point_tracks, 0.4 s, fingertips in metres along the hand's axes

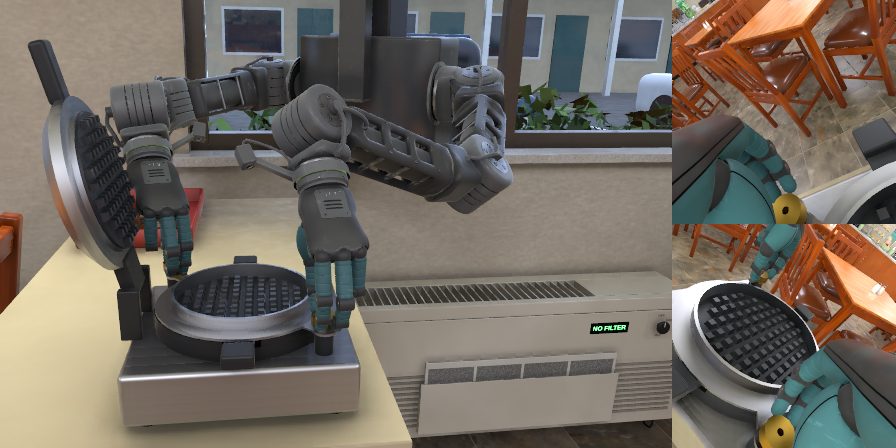R -222 50 822, -2 96 29, 42 27 -86, 30, tips 14 24 124, 24 69 125, 7 69 125, -10 41 63. L -15 98 674, -2 96 29, -32 -28 90, 30, tips 15 -24 124, 23 -69 125, 6 -69 125, -10 -40 66. Base. Camera 1261, 2 -96 -29
0: (167.1, 173.4, 0.787)
1: (168.6, 253.8, 0.844)
2: (175.6, 265.8, 0.800)
3 thumb: (0.014, 0.024, 0.124)
4 index: (0.024, 0.069, 0.125)
5 middle: (0.007, 0.069, 0.125)
6 ring: (-0.010, 0.041, 0.063)
10: (323.8, 207.2, 0.639)
11: (315.4, 301.7, 0.696)
12: (328.7, 320.3, 0.651)
13 thumb: (0.015, -0.024, 0.124)
14 index: (0.023, -0.069, 0.125)
15 middle: (0.006, -0.069, 0.125)
16 ring: (-0.010, -0.040, 0.066)
base: (0.000, 0.000, 0.000)

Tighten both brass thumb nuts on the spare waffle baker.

0: (167.8, 173.0, 0.787)
1: (168.0, 254.0, 0.842)
2: (177.9, 265.2, 0.801)
3 thumb: (0.015, 0.025, 0.124)
6 ring: (-0.010, 0.041, 0.066)
10: (323.4, 208.2, 0.638)
11: (314.6, 302.9, 0.695)
12: (331.2, 320.8, 0.652)
13 thumb: (0.015, -0.025, 0.124)
15 middle: (0.007, -0.069, 0.125)
